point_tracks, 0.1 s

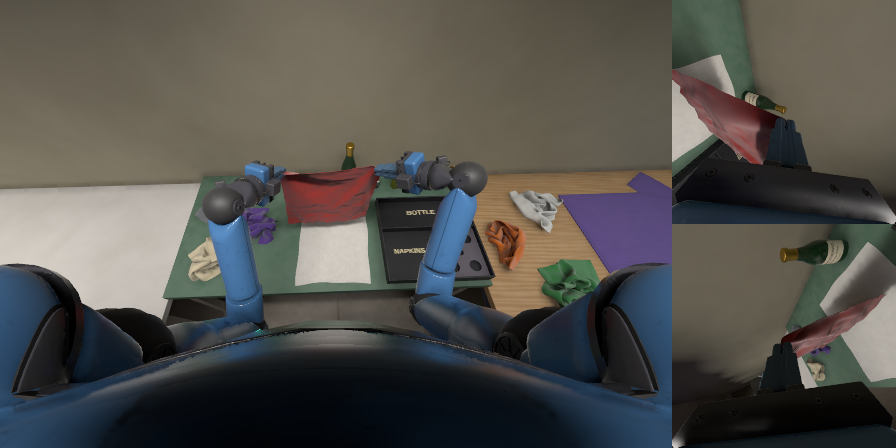R 125 -152 630, -68 -26 68, 36 70 62, 2. L -157 -145 625, 29 -49 82, 16 -82 -55, 2. Base. Head 0 60. Camera 916, 0 -50 -87
0: (419.9, 173.5, 0.548)
1: (378.7, 165.7, 0.623)
2: (380.5, 172.2, 0.636)
10: (253.6, 186.3, 0.526)
11: (278.8, 167.1, 0.619)
12: (278.7, 174.6, 0.631)
base: (0.000, 0.000, 0.000)
head: (-0.002, 1.049)

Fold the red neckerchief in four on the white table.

0: (422.0, 169.2, 0.534)
1: (379.7, 161.9, 0.610)
2: (381.4, 168.1, 0.622)
10: (251.6, 182.2, 0.513)
11: (277.6, 163.5, 0.606)
12: (277.5, 170.6, 0.617)
head: (-0.003, 1.048)
